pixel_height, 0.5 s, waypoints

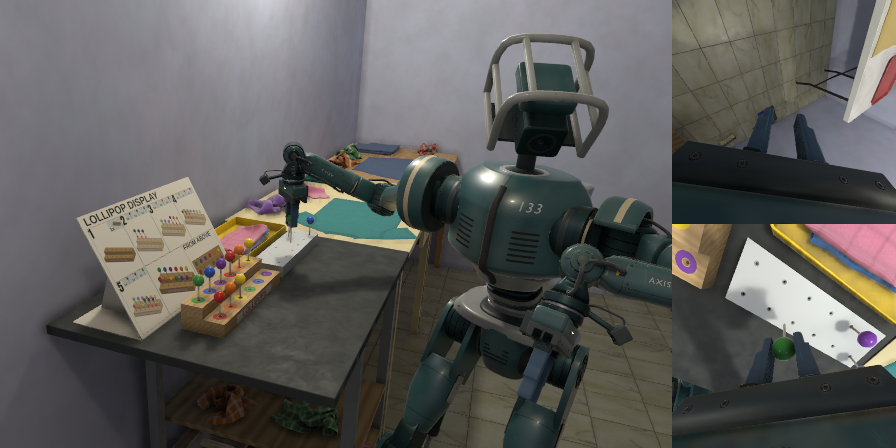R -100 524 1513, 1 100 0, -46 0 89, 25. L 322 478 668, -38 82 -42, -54 -57 -61, 28. Base. Camera 659, 2 33 94, 100 -7 0

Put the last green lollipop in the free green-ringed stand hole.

R263241139499500500495 L528390182500500500500 B500500500
